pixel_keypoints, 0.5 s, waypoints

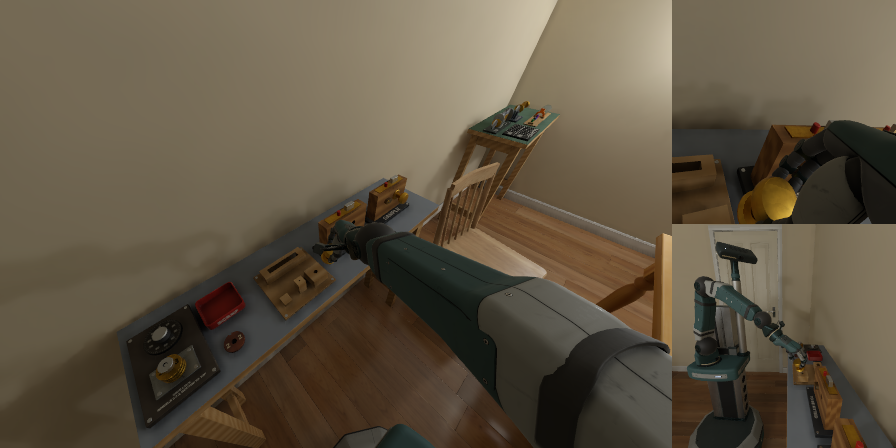R -10 70 601, -34 60 72, 5 -76 65, 37, tips 15 20 125, 22 72 125, 4 71 125. Base. Head 50 43. Camera 586, 0 -73 -68

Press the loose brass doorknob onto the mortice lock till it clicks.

R542517543508539556514524534t503532490i499479494m501488496 B500500500 E499500
